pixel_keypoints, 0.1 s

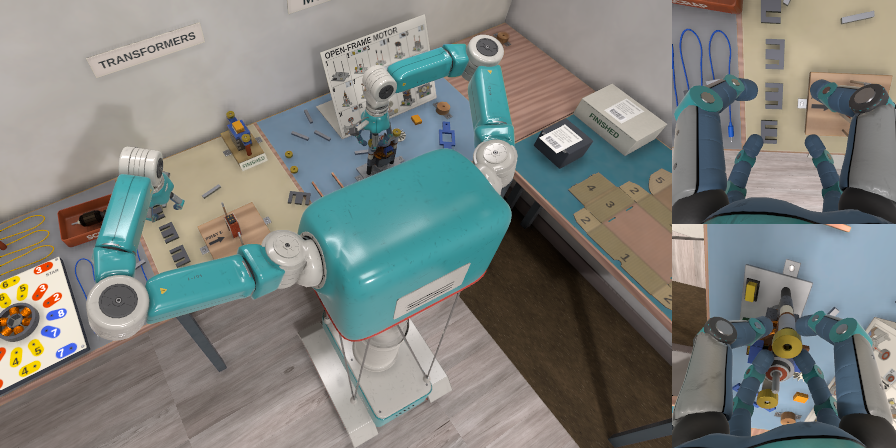R 107 -237 1313, -1 54 84, -1 -84 54, 30, tips 0 -22 123, 22 0 123, 0 22 123, -22 0 123. L -426 -54 1096, -19 29 94, 23 -92 33, 60, tips 0 37 123, 37 0 123, 0 -37 123, -37 0 123. Base. Camera 1128, 1 -54 -84

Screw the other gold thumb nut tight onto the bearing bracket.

R539331500541387500530368500i500500500m500501501r500500500 L315438500331445499320486501t500501501i500500500m500500500r500500500 B500500500
